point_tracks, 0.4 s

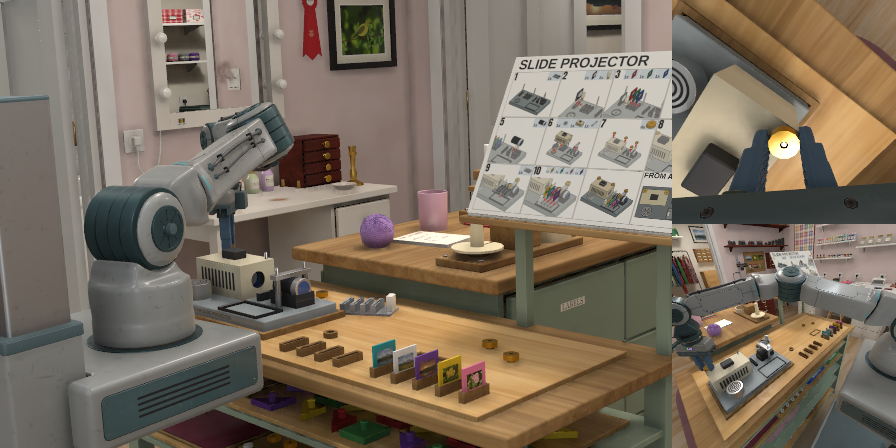R -227 44 2090, 5 98 17, 10 -18 98, 25. Base. Camera 505, -5 -98 -17
0: (223.5, 187.5, 2.069)
1: (225.3, 245.9, 2.068)
2: (229.7, 241.8, 2.112)
base: (0.000, 0.000, 0.000)

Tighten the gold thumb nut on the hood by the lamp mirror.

0: (223.0, 187.1, 2.069)
1: (222.7, 244.1, 2.085)
2: (231.6, 242.8, 2.094)
base: (0.000, 0.000, 0.001)
